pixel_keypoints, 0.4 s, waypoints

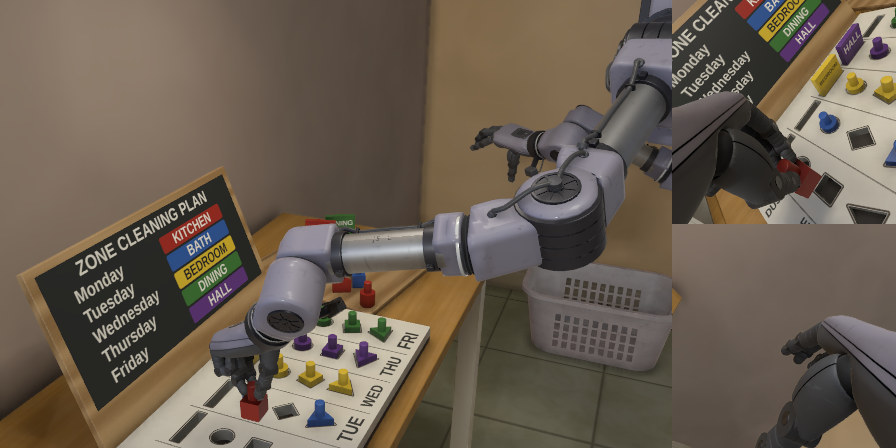R 383 -153 1777, -18 43 89, -68 -71 21, 96, tips 15 -12 123, 26 105 124, 5 106 125, -16 106 122, -40 102 103. L -115 229 1031, -2 91 41, 66 32 -68, 7, tips 15 -36 124, 22 -59 125, 5 -57 125, -12 -43 56, -28 -40 51. Base. Camera 745, 0 -92 -38

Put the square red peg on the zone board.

R675365500 L420654519425768518416758514t502481493i499510497m500510496r500500500l500500500 B500500500
